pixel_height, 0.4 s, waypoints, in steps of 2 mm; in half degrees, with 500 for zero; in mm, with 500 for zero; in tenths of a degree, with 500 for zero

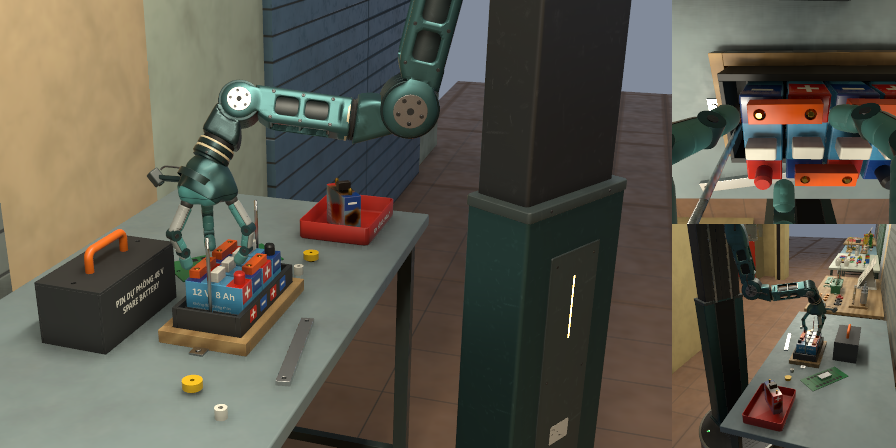R -199 544 1335, 2 100 -1, 75 0 66, 77, tips 0 -47 152, 41 23 152, -40 23 152. Base. Camera 1450, 0 35 94, 100 0 0

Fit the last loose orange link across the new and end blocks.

R209252453501499502488t500508500i495497500m505497500 B500500500
